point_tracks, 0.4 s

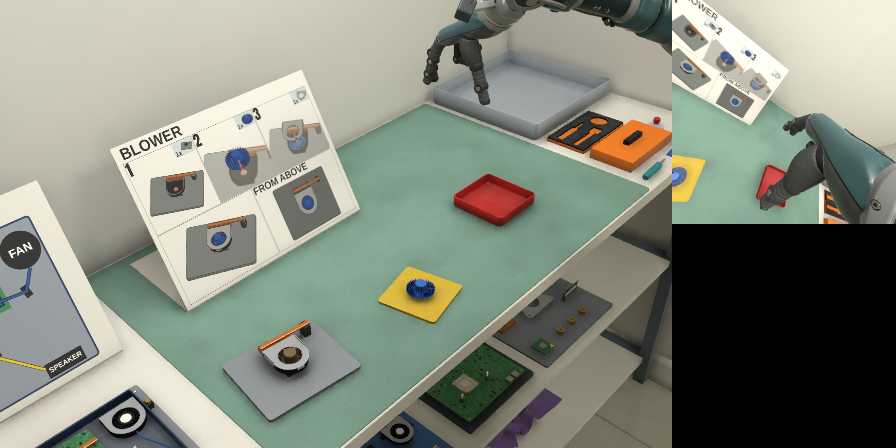R 197 -224 1183, 5 82 57, -63 -42 65, 96, tips 15 -12 123, 24 105 124, 6 106 125, -10 40 66, -22 39 60. Base. Camera 832, -5 -82 -58
0: (459.5, 13.2, 1.114)
1: (482.7, 96.6, 1.145)
2: (430.3, 75.2, 1.221)
3: (0.015, -0.012, 0.123)
4: (0.024, 0.105, 0.124)
5: (0.006, 0.106, 0.125)
6: (-0.010, 0.040, 0.066)
7: (-0.022, 0.039, 0.060)
base: (0.000, 0.000, 0.000)

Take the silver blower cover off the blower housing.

0: (460.2, 12.7, 1.113)
1: (483.3, 96.2, 1.144)
2: (430.9, 74.8, 1.220)
5: (0.005, 0.106, 0.125)
7: (-0.021, 0.039, 0.060)
base: (0.052, -0.016, 0.235)
